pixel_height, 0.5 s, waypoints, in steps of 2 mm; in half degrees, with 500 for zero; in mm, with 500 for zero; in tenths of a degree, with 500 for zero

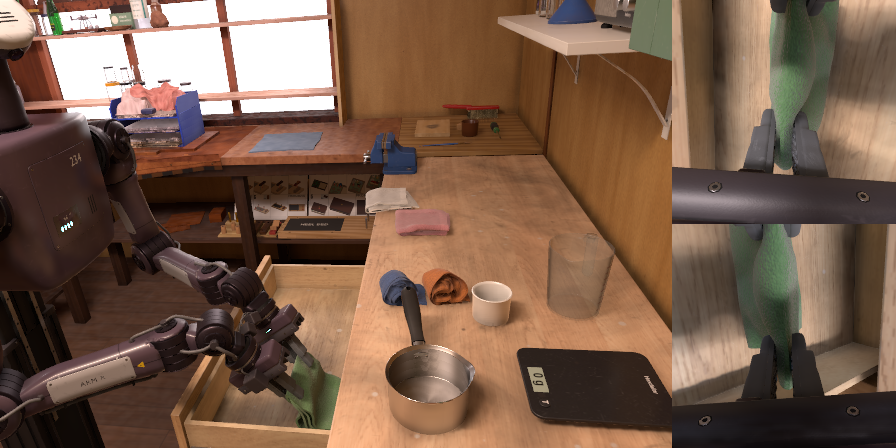R -134 700 746, 60 80 6, 80 -59 -12, 10. L -119 700 837, 56 80 -21, -80 59 12, 12. Base. Camera 1514, -3 42 91, 100 7 0

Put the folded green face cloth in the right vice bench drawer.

R283404393499500498495 L294372393498500498494 B500500500
